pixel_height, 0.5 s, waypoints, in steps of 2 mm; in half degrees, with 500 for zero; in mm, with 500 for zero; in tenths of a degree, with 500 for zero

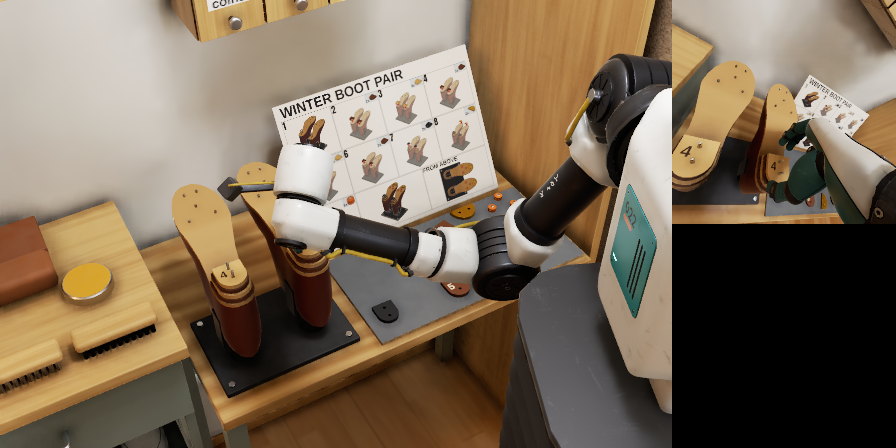R -104 917 979, 0 100 0, -14 0 99, 55, tips 15 12 125, 24 82 125, 7 82 125, -10 41 66, -21 39 59. Base. Camera 1912, -3 68 73, 100 4 0

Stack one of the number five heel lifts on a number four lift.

R391240459501481500501t500500500i500500500m500500500r500499500l500500500 B500500500
